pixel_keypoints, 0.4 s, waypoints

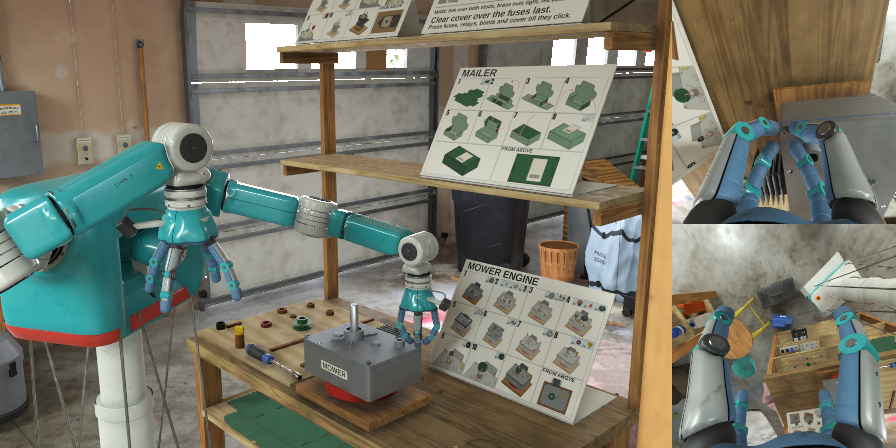R -214 98 1024, 2 98 22, 32 -21 92, 126, tips 0 -73 123, 72 0 123, 0 72 123, -72 0 123. L 188 263 1565, 2 98 22, -18 22 -96, 21, tips 0 17 123, 17 0 123, 0 -17 123, -17 0 123. Base. Camera 751, -2 -98 -21

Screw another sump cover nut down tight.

R351479500i500500500r500500500 L581597501586675505576668497t500500499i500500500m500500500r500500500 B500500500
